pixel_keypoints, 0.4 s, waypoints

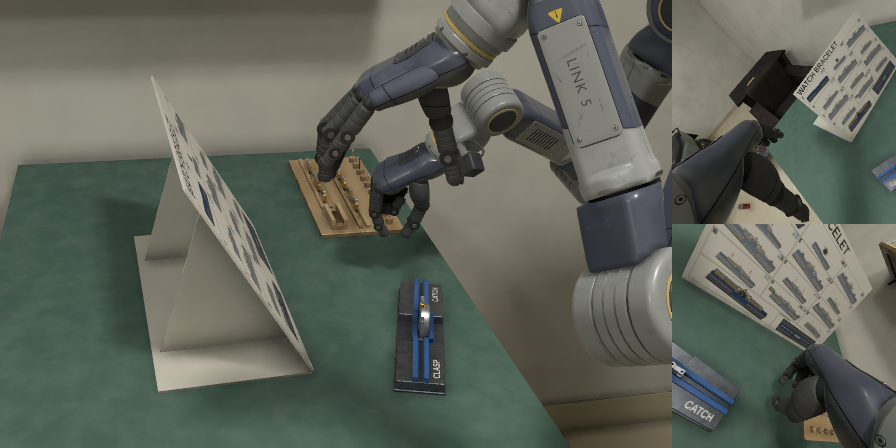R 86 8 1345, -4 82 57, -100 -7 3, 7, tips 15 31 124, 15 63 126, 6 43 74, -10 40 66, -21 39 59. L 54 -54 876, -4 90 44, 99 10 -13, 96, tips 15 12 123, 21 -106 124, 4 -106 125, -13 -107 122, -28 -104 102. Base. Camera 676, 3 -90 -44

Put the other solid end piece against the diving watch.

R537349594542446592522446589t500500500i500501500m500500500r500500499l501500499 L564230500 B500500500
